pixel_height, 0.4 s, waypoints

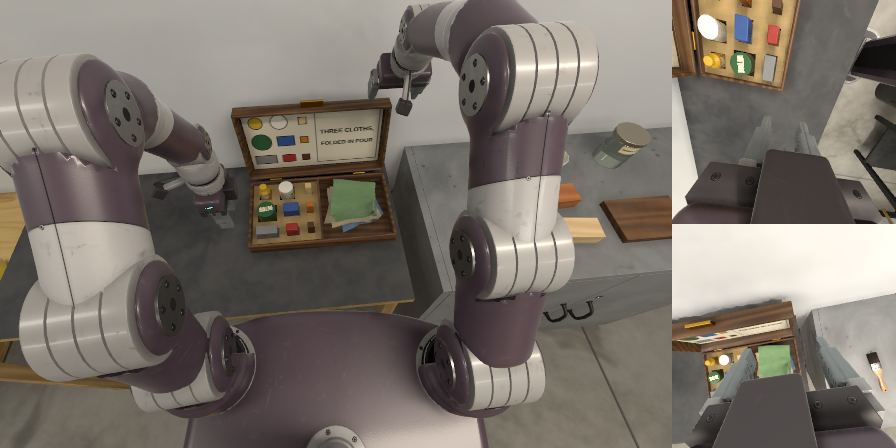R 127 478 612, -4 88 47, 100 0 9, 87. L -244 614 373, 0 100 1, 11 1 -99, 36. Base. Head 0 60. Camera 839, 0 87 50, 100 0 0

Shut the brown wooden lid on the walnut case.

R392091360500500500497 L226214224500500500500 B500500500
